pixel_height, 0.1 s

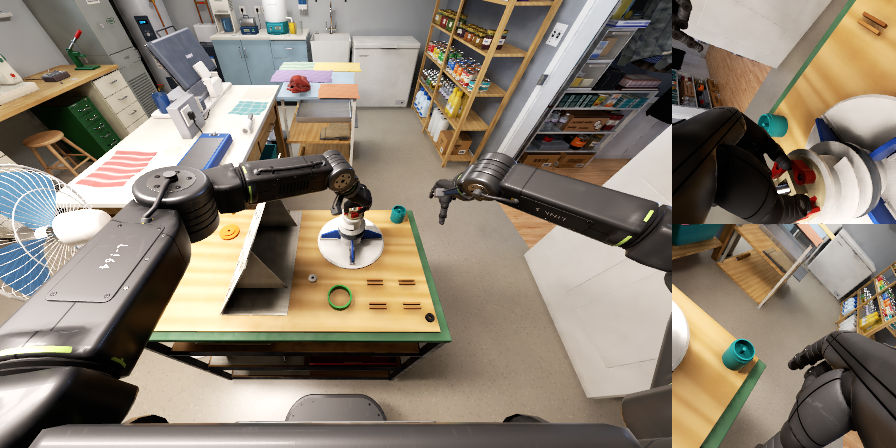R 277 437 442, 0 100 0, 0 0 100, 61, tips 13 -11 103, 12 89 104, 6 37 62, -8 34 56, -18 32 50. L 52 479 472, -23 92 32, -97 -19 -15, 15, tips 13 -20 105, 13 -59 105, 5 -37 62, -9 -34 56, -18 -33 50. Base. Head 0 49. Camera 668, 0 75 66, 100 0 0

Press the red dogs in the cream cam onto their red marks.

R435207232500500500500t500500500i500500500m500500500r500500500l500500500 L353209191500500500499t500500500i500500500m500501499r500499499l500500500 B500500500 E500500
